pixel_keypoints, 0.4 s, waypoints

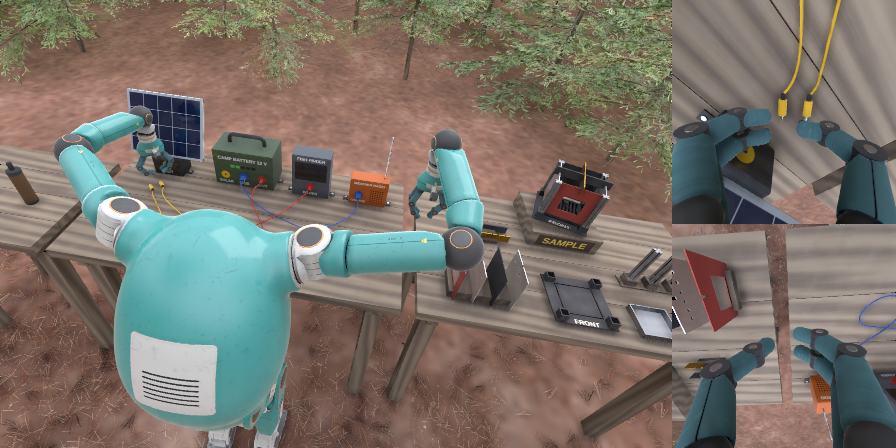R 261 -34 1092, -8 72 69, -99 -16 6, 20, tips 0 -19 145, 12 18 147, -12 18 147. L -688 -198 1426, -8 73 68, -79 37 -49, 24, tips 0 21 130, 12 -20 131, -12 -20 130. Base. Camera 950, 8 -73 -68

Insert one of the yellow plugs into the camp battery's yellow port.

R597433500594483500578480500t500500500i500500500m500500500 L323404537323444531331442528t500500500i500500500m500500500
